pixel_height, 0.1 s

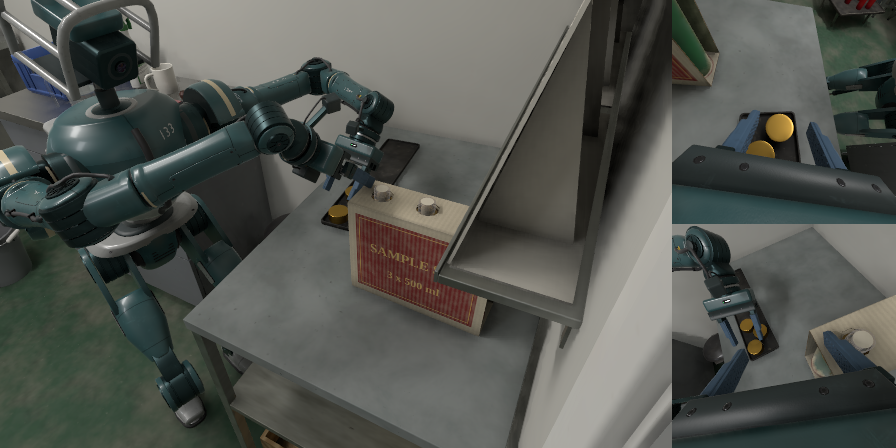R -11 434 697, 50 70 50, 72 -2 -69, 105. L -27 577 842, -46 72 -52, -75 0 66, 66. Base. Camera 656, -4 63 78, 100 6 0

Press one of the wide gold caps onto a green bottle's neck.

R344171219500500501499 L338196063500500500500 B500500500
